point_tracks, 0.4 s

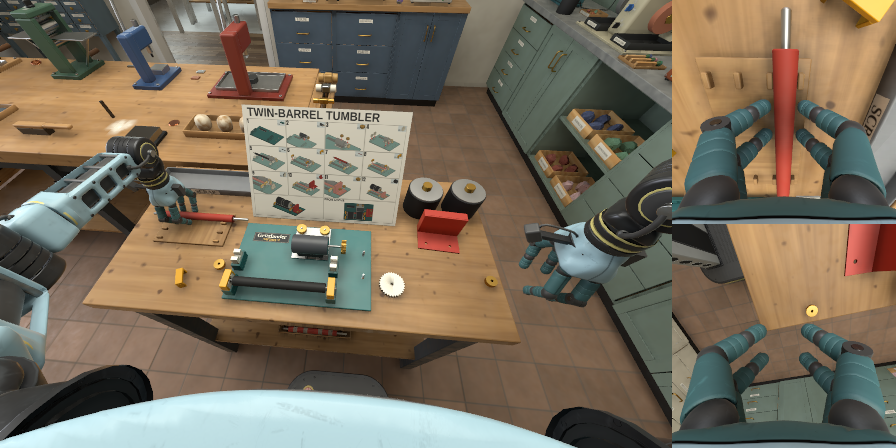R 361 97 432, 0 58 81, 29 -78 56, 35, tips 19 -26 131, 19 26 131, -19 26 131, -19 -26 131. L -439 -27 707, 0 58 81, 8 -81 58, 27, tips 18 22 131, 19 -21 131, -19 -21 131, -19 22 131. Base. Camera 583, 0 -58 -81
0: (598.0, 242.7, 0.334)
1: (541.3, 292.1, 0.416)
2: (535.8, 264.1, 0.447)
3: (0.019, -0.026, 0.131)
4: (0.019, 0.026, 0.131)
5: (-0.019, 0.026, 0.131)
6: (-0.019, -0.026, 0.131)
10: (159.9, 184.5, 0.610)
11: (187.5, 207.5, 0.721)
12: (180.4, 220.2, 0.694)
13: (0.018, 0.022, 0.131)
14: (0.019, -0.021, 0.131)
15: (-0.019, -0.021, 0.131)
16: (-0.019, 0.022, 0.131)
base: (0.000, 0.000, 0.000)

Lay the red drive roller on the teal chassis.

3: (0.019, -0.025, 0.131)
10: (159.9, 184.5, 0.610)
11: (185.8, 210.5, 0.714)
12: (182.2, 216.9, 0.701)
13: (0.018, 0.015, 0.130)
14: (0.019, -0.012, 0.130)
15: (-0.019, -0.012, 0.130)
16: (-0.019, 0.013, 0.129)
